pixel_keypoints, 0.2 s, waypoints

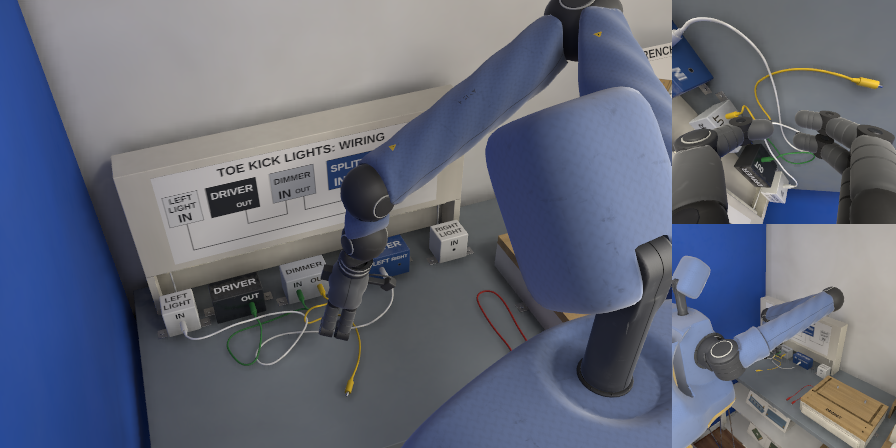R -3 179 1276, -19 59 78, -14 77 -62, 23, tips 0 -24 158, 15 22 160, -15 22 160. Base. Camera 1030, -6 -78 -63

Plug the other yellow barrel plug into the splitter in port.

R514605477497638476506667480t500500500i500500500m500500500 B500500500
